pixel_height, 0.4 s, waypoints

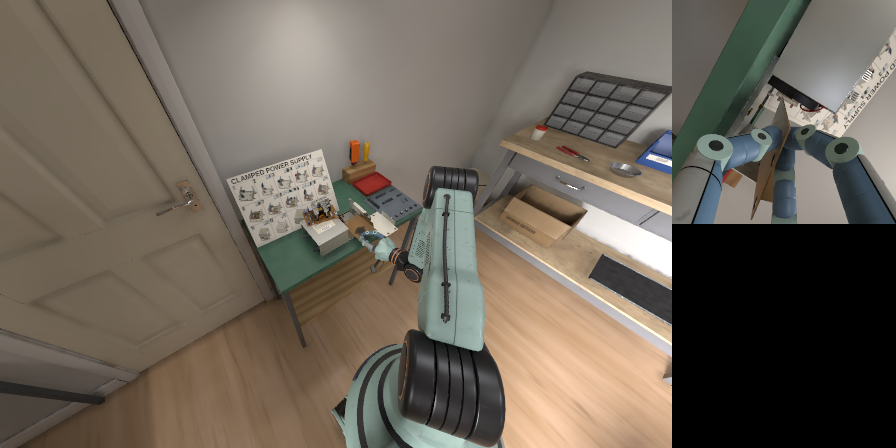R 113 715 596, -68 18 71, -15 -98 10, 0, tips 0 -10 146, 5 1 145, -5 4 145. Base. Camera 769, 0 73 68, 100 0 0

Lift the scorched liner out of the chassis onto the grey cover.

R369239085500504532506t500513492i482491487m518490487 B500500500
